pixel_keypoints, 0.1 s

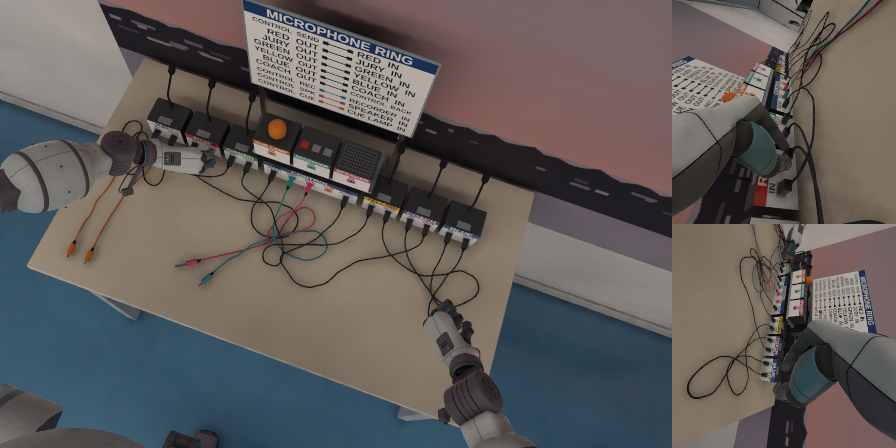R 272 211 1289, 49 -19 85, -65 -73 21, 11, tips 21 35 153, 23 80 155, 9 54 92. L -350 -177 1558, 27 -21 94, -96 -13 25, 1, tips 18 -43 153, 24 -72 155, 9 -56 79. Base. Camera 1477, 7 -34 -94

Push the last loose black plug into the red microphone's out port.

R603668500624645501617633500t499500500i500500500m500500500 L348407501368399500372399501t505480494i503518493m500500500 B500500500
